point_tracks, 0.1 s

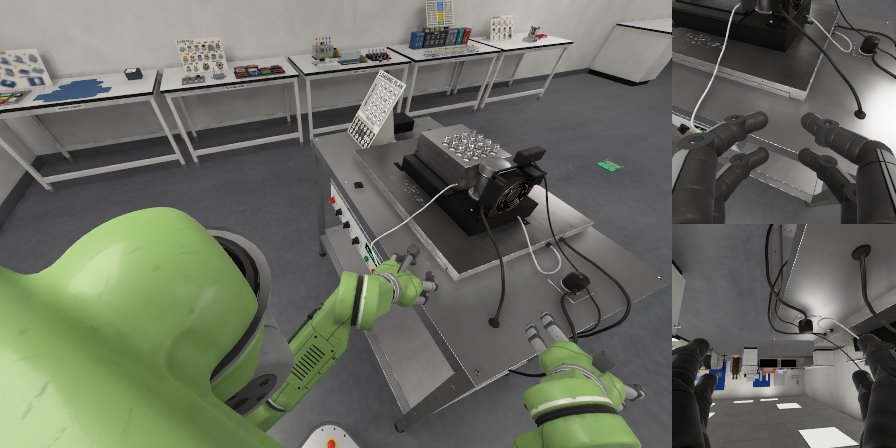R 440 239 469, 69 8 72, -53 -61 59, 126, tips 18 -74 147, 18 74 147, -18 74 147, -18 -74 147. L 184 117 596, 60 0 80, 67 53 -51, 28, tips 18 22 147, 18 -22 147, -18 -22 146, -18 22 146. Base. Head 42 46. Camera 1681, 0 -69 -72
0: (576.7, 377.7, 0.383)
1: (626.4, 395.4, 0.426)
2: (538.3, 321.3, 0.512)
3: (0.018, -0.074, 0.147)
4: (0.018, 0.074, 0.147)
5: (-0.018, 0.074, 0.147)
6: (-0.018, -0.074, 0.147)
10: (392.6, 283.6, 0.501)
11: (423.7, 280.7, 0.584)
12: (406.4, 267.5, 0.609)
13: (0.018, 0.022, 0.147)
14: (0.018, -0.022, 0.147)
15: (-0.018, -0.022, 0.146)
16: (-0.018, 0.022, 0.146)
base: (0.000, 0.000, 0.000)
head: (0.732, 0.803)

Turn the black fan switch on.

0: (579.7, 379.9, 0.381)
1: (628.9, 397.4, 0.425)
2: (540.4, 322.7, 0.510)
10: (394.4, 284.7, 0.498)
11: (425.3, 281.6, 0.582)
12: (407.8, 268.2, 0.606)
base: (0.002, 0.012, -0.025)
